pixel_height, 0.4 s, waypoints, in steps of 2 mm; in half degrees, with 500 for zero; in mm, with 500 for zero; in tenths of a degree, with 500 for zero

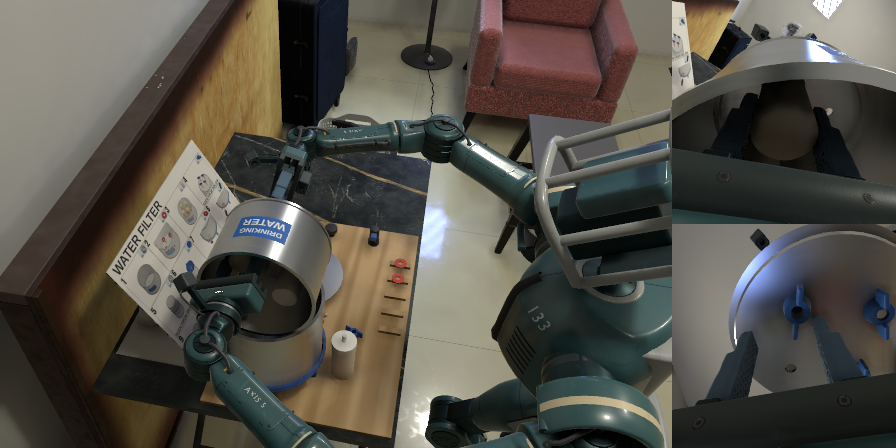R -90 746 833, -20 -3 -98, -24 97 2, 50. L -131 757 724, 18 -3 98, 90 -40 -18, 46. Base. Camera 1836, 2 69 73, 100 -3 0

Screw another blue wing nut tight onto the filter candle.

R278196559501500503500 L245252540500500500490 B500500500
